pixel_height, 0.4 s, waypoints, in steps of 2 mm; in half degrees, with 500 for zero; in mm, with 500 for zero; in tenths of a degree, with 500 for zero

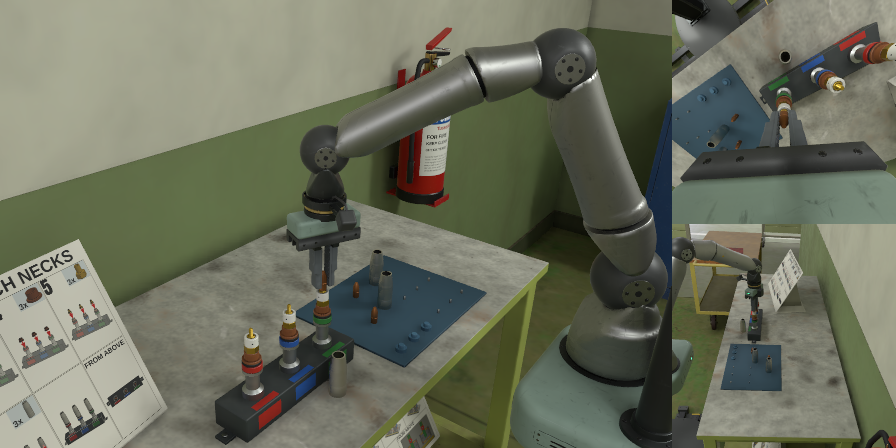R -9 530 929, 0 100 0, -88 0 -47, 12. Base. Camera 1525, 1 42 91, 100 -2 0

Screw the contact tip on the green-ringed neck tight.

R322278498500535500488 B500500500
